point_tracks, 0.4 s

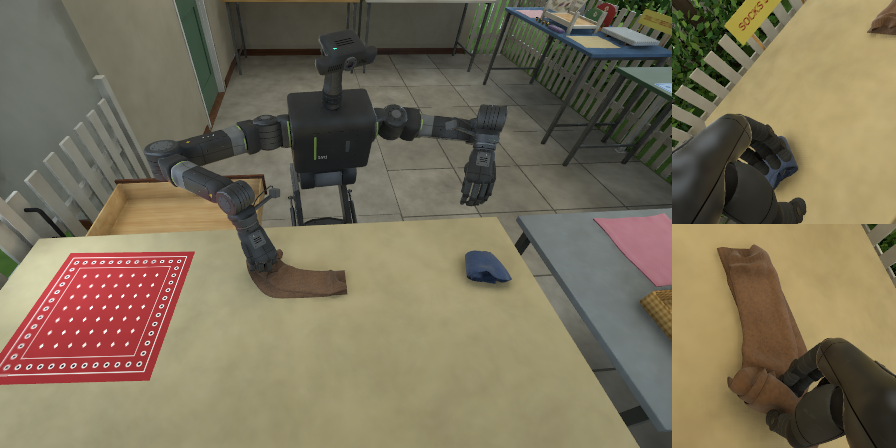R -204 107 905, -17 54 83, 61 71 -34, 9, tips 15 32 124, 21 56 125, 4 55 126, -13 50 122, -28 52 109. L 383 -86 931, -2 70 72, 24 -69 68, 40, tips 15 -19 124, 21 -74 125, 4 -74 125, -12 -74 122, -28 -77 109. Base. Camera 902, 2 -69 -72
0: (263.4, 239.6, 0.806)
1: (261.6, 256.3, 0.910)
2: (267.1, 263.9, 0.900)
3: (0.015, 0.032, 0.124)
4: (0.021, 0.056, 0.125)
5: (0.004, 0.055, 0.126)
6: (-0.013, 0.050, 0.122)
7: (-0.028, 0.052, 0.109)
10: (477.6, 160.4, 0.845)
11: (463.2, 188.1, 0.951)
12: (464.0, 200.7, 0.910)
13: (0.015, -0.019, 0.124)
14: (0.021, -0.074, 0.125)
15: (0.004, -0.074, 0.125)
16: (-0.012, -0.074, 0.122)
17: (-0.028, -0.077, 0.109)
base: (0.000, 0.000, 0.000)

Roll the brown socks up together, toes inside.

0: (279.4, 249.9, 0.779)
1: (266.5, 258.9, 0.882)
2: (272.4, 266.1, 0.881)
3: (0.016, 0.034, 0.124)
4: (0.021, 0.055, 0.125)
5: (0.005, 0.055, 0.125)
6: (-0.012, 0.050, 0.122)
7: (-0.027, 0.053, 0.109)
10: (477.6, 160.3, 0.845)
11: (463.2, 188.0, 0.951)
12: (464.0, 200.7, 0.911)
16: (-0.012, -0.074, 0.123)
